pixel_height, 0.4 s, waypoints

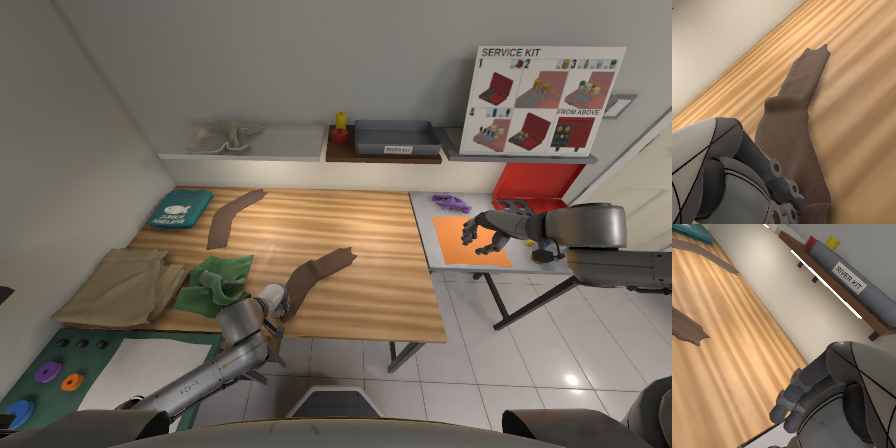R 376 494 364, -5 100 8, -51 -9 86, 20, tips 16 32 134, 25 68 135, 6 69 136, -11 70 131. L -169 711 272, 1 100 0, -25 0 -97, 0, tips 17 -44 134, 27 -54 136, 6 -53 136, -11 -52 132. Base. Head 0 48. Camera 737, 0 75 67, 100 0 0

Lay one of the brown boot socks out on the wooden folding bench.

R473244242500500500499t500500500m500501500 L287312021500487501500t506458476i491526486m499514492 B500500500
